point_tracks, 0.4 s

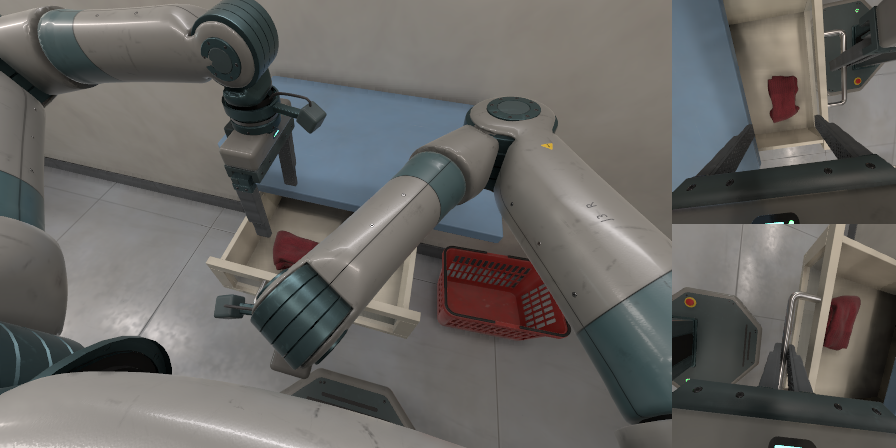R -50 168 501, -7 33 94, 26 -90 34, 12. L -104 -38 511, 0 59 81, -28 78 -57, 112. Base. Camera 1250, 0 -59 -81
0: (305.0, 317.2, 0.388)
1: (304.0, 328.3, 0.496)
2: (309.4, 309.8, 0.507)
10: (263.1, 148.1, 0.414)
11: (261.2, 231.3, 0.474)
12: (290.3, 176.7, 0.549)
base: (0.000, 0.000, 0.000)

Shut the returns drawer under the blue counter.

0: (304.5, 317.7, 0.389)
1: (304.6, 324.9, 0.498)
2: (308.2, 313.4, 0.505)
10: (258.0, 142.4, 0.409)
11: (256.4, 227.3, 0.468)
12: (286.4, 172.8, 0.543)
